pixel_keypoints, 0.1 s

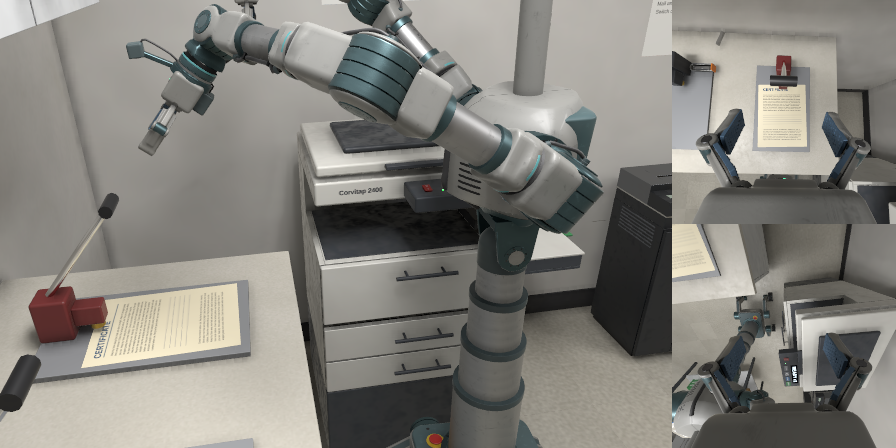R -195 -420 1282, 3 90 44, -9 -44 89, 96. L -314 -139 939, -60 75 26, -15 -43 89, 96. Base. Camera 662, -3 -90 -45

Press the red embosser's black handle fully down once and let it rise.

done
